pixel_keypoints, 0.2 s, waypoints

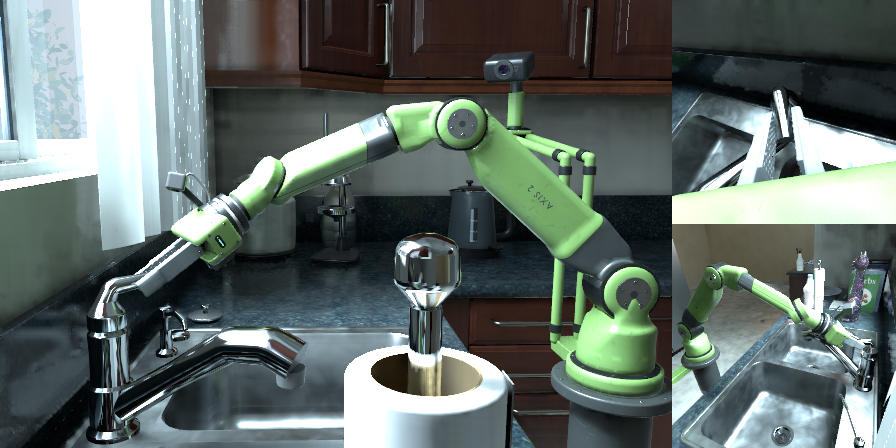R -257 84 747, -71 61 -34, -52 -13 84, 20. Camera 1295, 0 -99 -15

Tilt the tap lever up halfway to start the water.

R367499490301596499295589490
